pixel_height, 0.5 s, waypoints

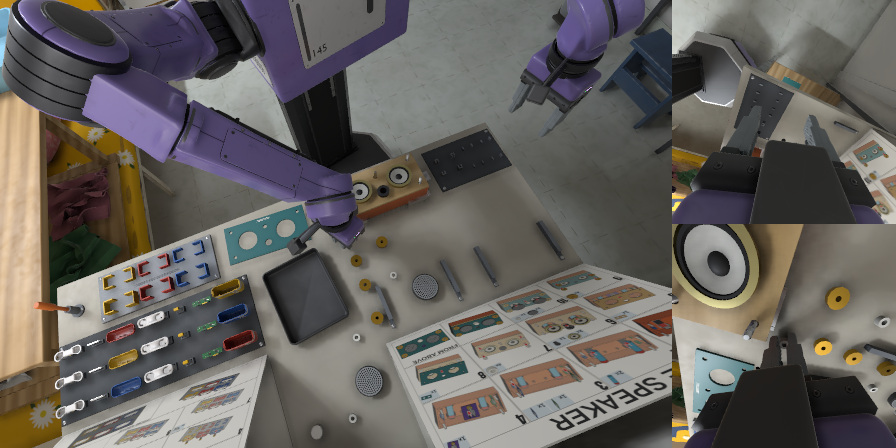R -61 665 225, 0 100 0, 77 0 -64, 12. L 314 544 415, 0 100 0, 58 0 -81, 63. Base. Camera 685, -10 93 36, 99 11 0

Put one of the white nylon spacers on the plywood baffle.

R341217110501500500488 L531115141499500500500 B500500501
